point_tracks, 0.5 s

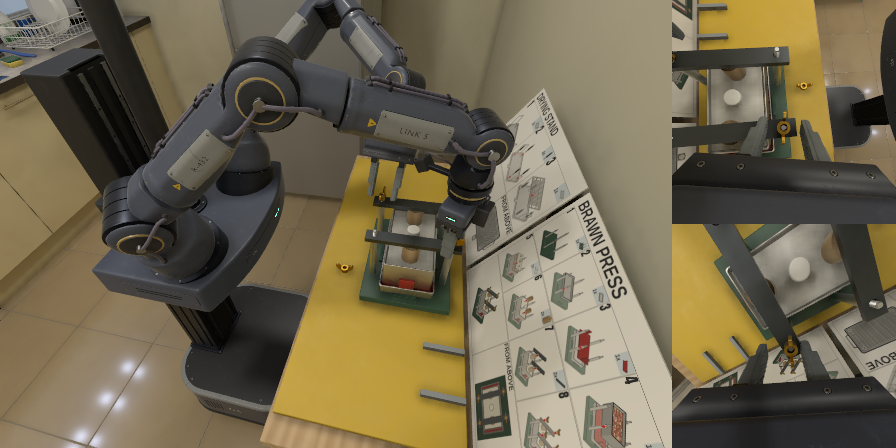R 222 36 655, 4 72 70, 61 -57 55, 42. L 103 -70 766, -15 95 28, -92 -24 30, 42. Base. Camera 665, -5 -71 -70
0: (465.9, 192.9, 0.572)
1: (444.8, 252.1, 0.638)
2: (458.7, 232.4, 0.672)
10: (392.6, 136.6, 0.732)
11: (368.4, 188.7, 0.775)
12: (395.3, 194.7, 0.757)
base: (0.000, 0.000, 0.000)

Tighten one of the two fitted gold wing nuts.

0: (472.5, 204.9, 0.550)
1: (449.9, 264.7, 0.617)
2: (464.1, 243.7, 0.651)
10: (387.8, 141.3, 0.695)
11: (368.7, 189.9, 0.775)
12: (395.6, 195.8, 0.756)
